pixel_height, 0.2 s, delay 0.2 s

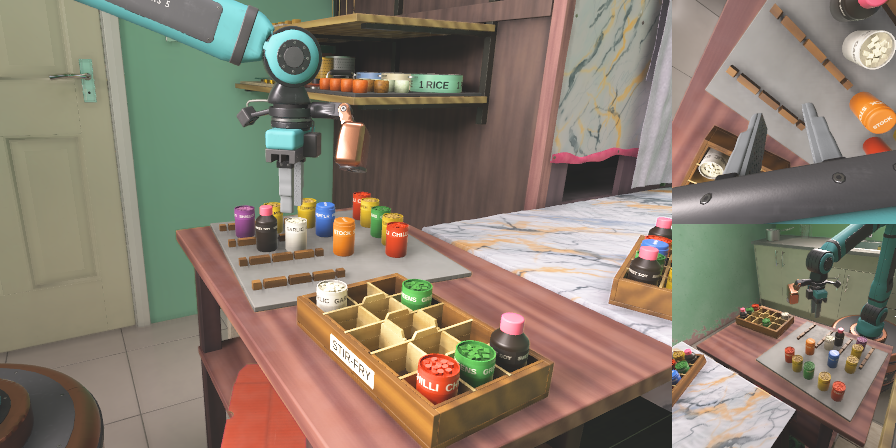R -68 209 768, 0 100 0, 22 0 97, 37. Camera 347, 1 31 95, 100 -2 0

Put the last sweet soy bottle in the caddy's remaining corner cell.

R267187134501499500500
